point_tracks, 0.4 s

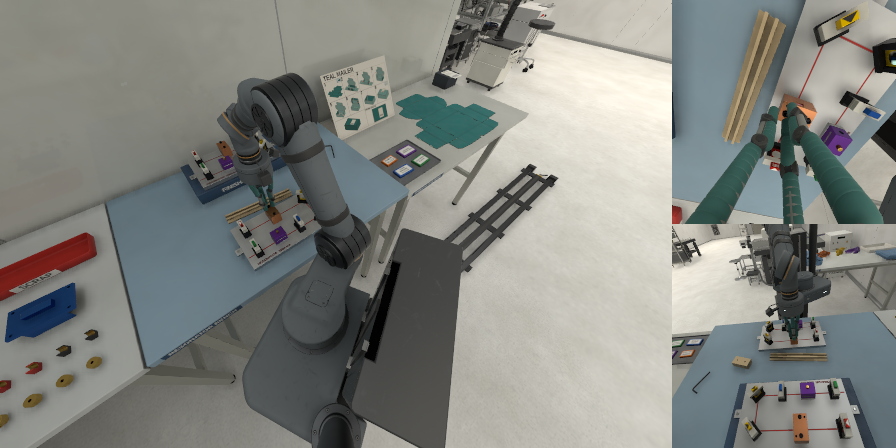R -240 -70 785, -1 58 81, 98 -15 12, 17. Base. Camera 667, 0 -58 -81
0: (257.3, 177.5, 0.687)
1: (261.1, 203.8, 0.783)
2: (271.9, 202.3, 0.787)
base: (0.000, 0.000, 0.000)

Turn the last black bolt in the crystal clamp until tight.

0: (257.6, 177.6, 0.686)
1: (263.8, 203.4, 0.783)
2: (269.8, 202.7, 0.786)
